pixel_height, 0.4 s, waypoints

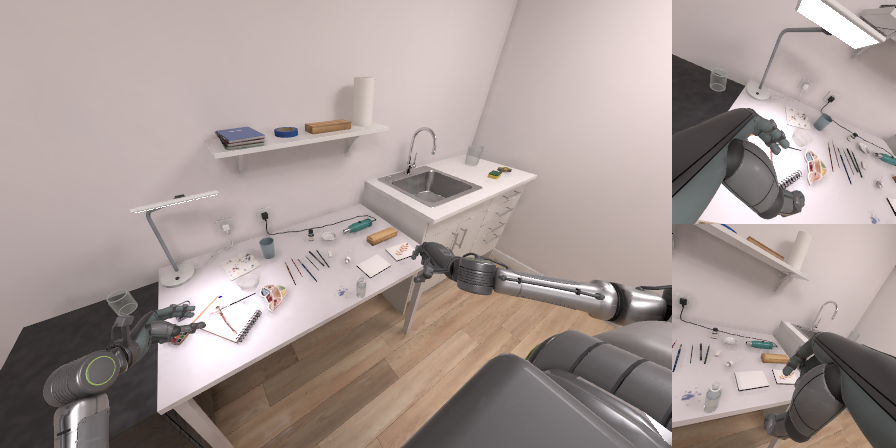R 270 560 567, -23 91 35, 8 -34 94, 42, tips 18 15 148, 18 97 149, 7 52 89, -12 48 79, -26 47 71. L -411 601 403, 63 54 56, 74 -19 -64, 66, tips 18 -14 148, 28 -98 149, 8 -98 149, -12 -48 79, -26 -46 71. Head -32 34. Camera 866, 0 56 83, 100 0 0

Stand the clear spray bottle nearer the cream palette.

R403253314473478507501t500499500i500500500m500500500r500500500l501500499 L224296278512538503501t500500500i500500500m500500500r500500500l501500500
